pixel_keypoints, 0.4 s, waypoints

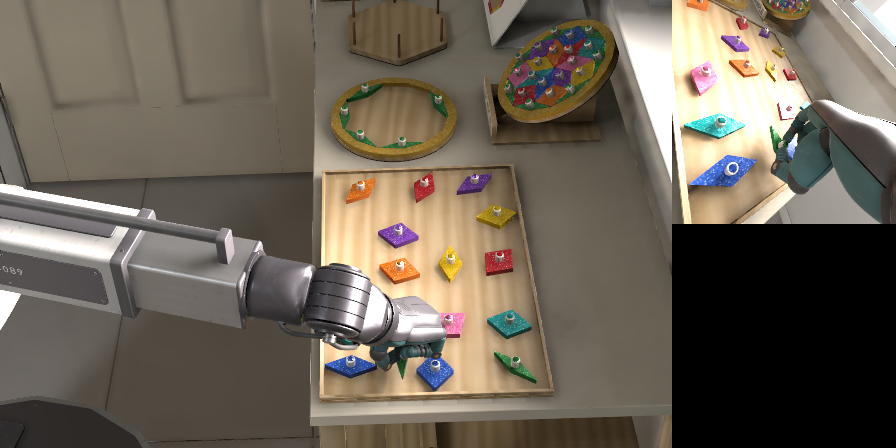R 89 174 1459, 5 73 68, 77 -46 44, 0, tips 18 36 104, 19 58 104, 6 33 79, -8 29 72, -17 31 63. Camera 1154, -4 -73 -68

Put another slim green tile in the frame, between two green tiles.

R571546517564649516577635517t500501498i501496498m500500499r500500498l501501500
